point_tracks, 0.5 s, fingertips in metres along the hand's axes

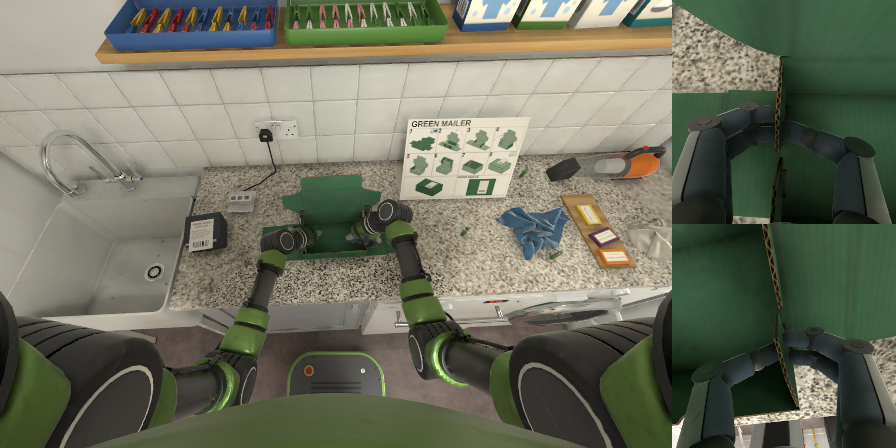R 94 66 958, 2 41 91, 100 0 -2, 0, tips 0 -7 128, 12 7 130, -12 10 131. L -114 22 992, -10 -15 98, 99 2 11, 0, tips 0 4 123, 12 -11 130, -12 -9 129. Base. Head 0 60. Camera 895, 0 -50 -86
0: (364.7, 228.3, 0.849)
1: (359.0, 241.9, 0.958)
2: (364.8, 241.9, 0.958)
3 thumb: (0.000, -0.007, 0.128)
4 index: (0.012, 0.007, 0.130)
5 middle: (-0.012, 0.010, 0.131)
10: (303.0, 235.8, 0.875)
11: (306.1, 229.2, 0.994)
12: (300.5, 229.1, 0.991)
13 thumb: (0.000, 0.004, 0.123)
14 index: (0.012, -0.011, 0.130)
15 middle: (-0.012, -0.009, 0.129)
base: (0.000, 0.000, 0.000)
head: (-0.001, 1.046)

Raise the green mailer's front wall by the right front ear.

0: (363.7, 225.5, 0.862)
1: (358.4, 241.9, 0.967)
2: (364.1, 241.9, 0.966)
3 thumb: (0.000, -0.001, 0.125)
4 index: (0.012, 0.000, 0.127)
5 middle: (-0.012, -0.002, 0.125)
10: (302.9, 238.2, 0.886)
11: (306.4, 231.9, 1.006)
12: (300.7, 231.7, 1.003)
13 thumb: (0.000, -0.006, 0.119)
14 index: (0.012, 0.003, 0.123)
15 middle: (-0.012, 0.003, 0.123)
